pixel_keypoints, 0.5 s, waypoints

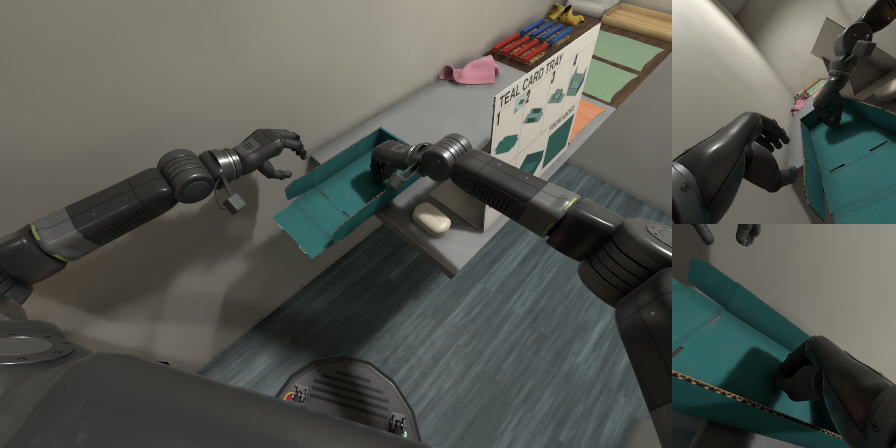R 110 -124 709, -13 38 92, -57 -78 25, 0, tips 14 44 123, 22 52 126, 4 52 125, -13 51 122, -27 53 109. L -94 -134 608, 46 10 88, -58 79 21, 36, tips 15 -21 124, 21 -72 125, 4 -73 125, -12 -73 122, -28 -75 109. Base. Head 14 52. Camera 1337, -2 -56 -83

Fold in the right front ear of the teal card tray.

R554389514543436511539427511t506535479i497477489m501490494r500501500l500500500 L413379538445421534459385530t500500500m500501500r500501500l500500500 B500500500
